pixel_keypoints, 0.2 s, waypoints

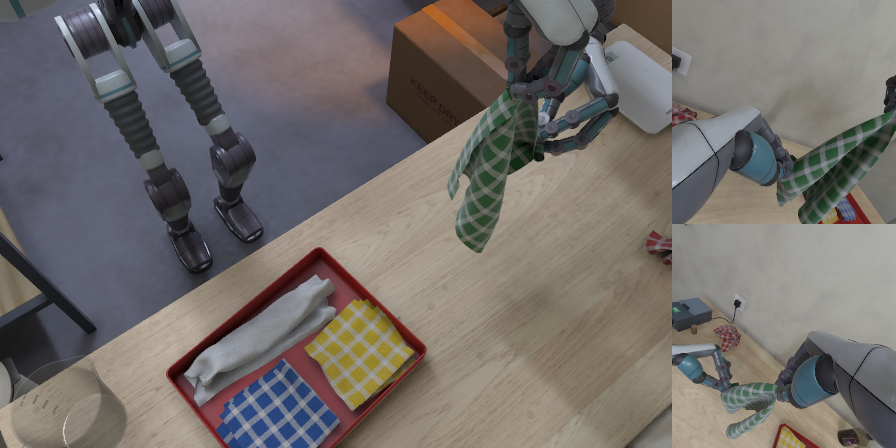R 221 -172 686, -1 49 87, 74 59 -33, 0, tips 20 51 154, 30 65 156, 7 62 154. L 312 -132 875, -70 71 6, -64 -66 39, 0, tips 17 -51 153, 29 -57 153, 6 -64 155. Base. Camera 1790, 0 -50 -87

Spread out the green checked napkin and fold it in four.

R720154500t506536484i499474488m500491495 L763281500t509464484i499519490m501514493 B500500500
